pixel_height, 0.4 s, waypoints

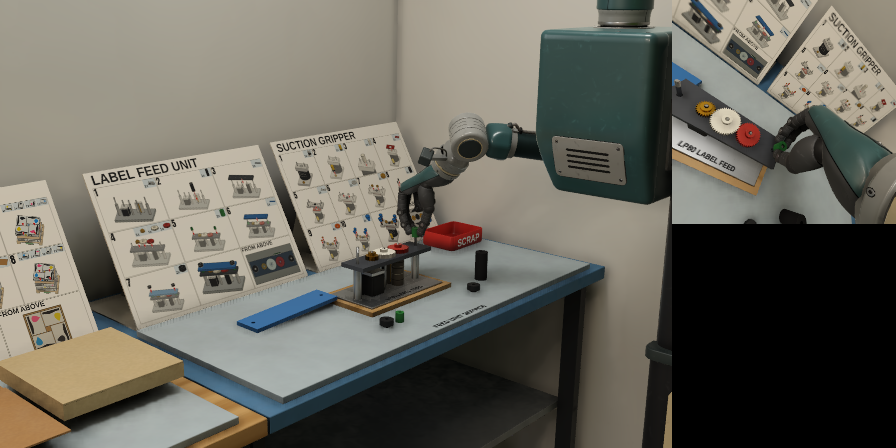R 159 470 1716, -1 100 1, -72 -1 70, 7, tips 16 36 124, 24 59 125, 6 57 125, -10 41 57, -21 41 52. Base. Camera 597, 0 26 97, 100 0 0

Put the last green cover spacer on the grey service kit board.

R420217151500500500493t499513496i499493498m499493497r500502499l500501499 B500500500
